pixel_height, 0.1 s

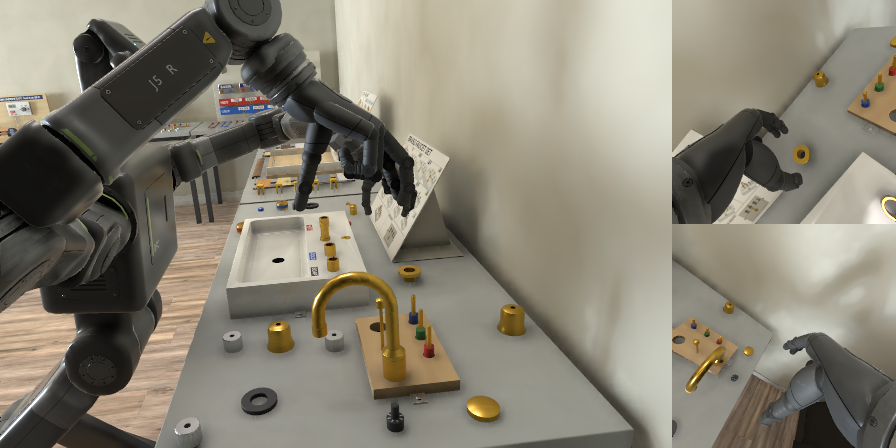R 8 156 538, 0 100 0, 100 0 10, 96, tips 15 -12 123, 24 105 124, 6 106 125, -10 40 66, -22 39 60. L 93 330 1020, 0 100 0, -97 -1 23, 67, tips 15 -6 124, 24 -86 126, 6 -88 125, -10 -40 66, -22 -39 60. Base. Camera 519, -2 33 94, 100 6 0

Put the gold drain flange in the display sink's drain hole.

R350196363t500500500i499500500m500500500r500499500l501500500 L397226141500515499471t501485498i500507500m500506499r500500499l501500499
